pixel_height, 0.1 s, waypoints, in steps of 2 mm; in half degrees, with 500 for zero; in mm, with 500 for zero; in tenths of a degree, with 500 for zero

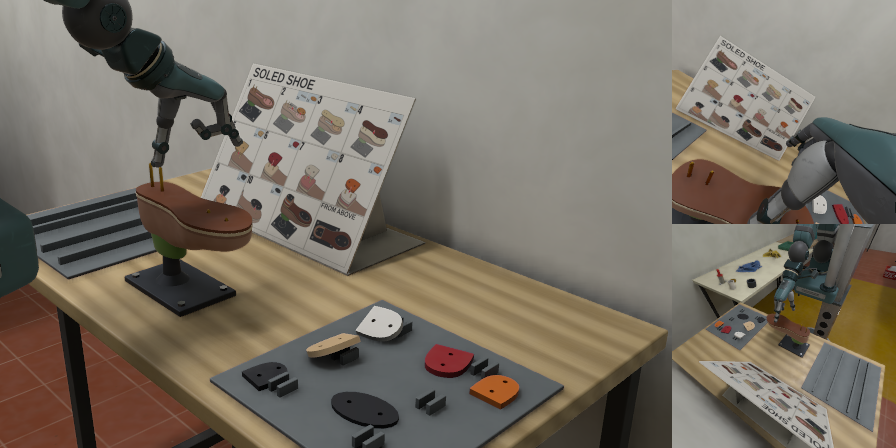R -186 299 1018, -1 98 19, 84 -9 53, 71, tips 15 -12 123, 15 104 124, 6 44 78. Base. Camera 1306, 0 37 93, 100 0 0

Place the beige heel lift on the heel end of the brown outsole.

R198148503500500500499t500500500i500501500m500500496 B507500500
